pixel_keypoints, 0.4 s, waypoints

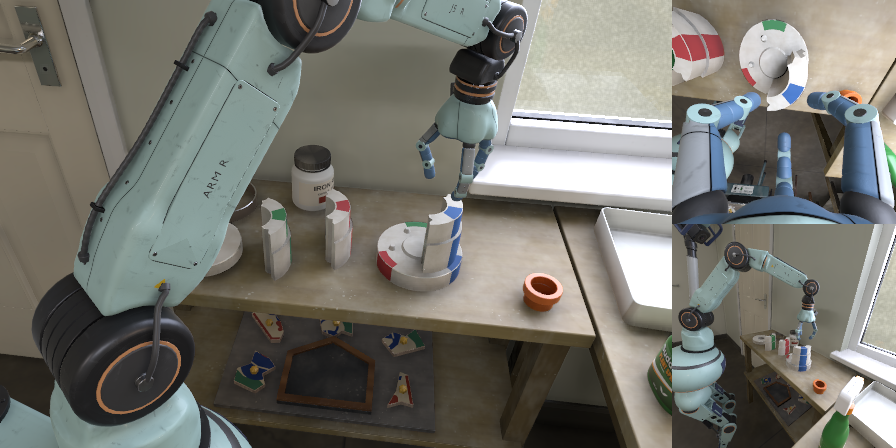R 194 -75 869, -5 77 64, 87 35 -35, 61, tips 0 -38 147, 33 19 146, -34 20 146. Base. Camera 693, 3 -78 -62

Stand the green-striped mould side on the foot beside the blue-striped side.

R562310496531405487576416503i501501500m500500500 B500500500
